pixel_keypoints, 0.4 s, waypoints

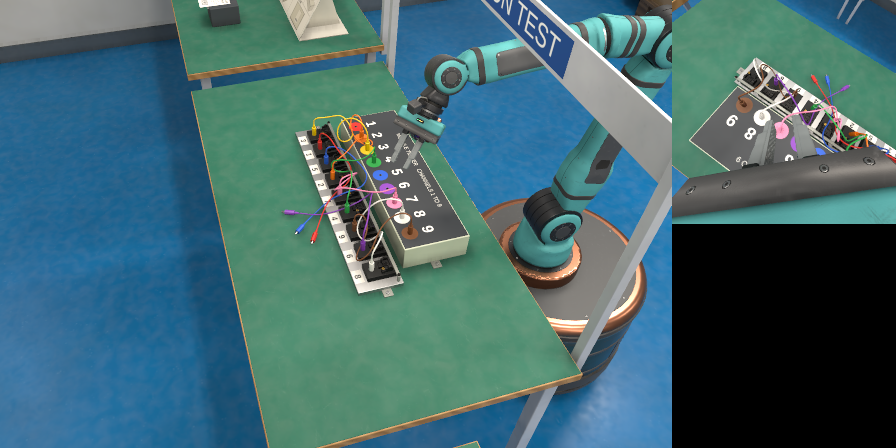R 157 -153 1468, -43 85 29, -86 -49 17, 24. Base. Camera 1962, 0 -69 -72

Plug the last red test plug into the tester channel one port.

R565345480550420480534409463 B500501500
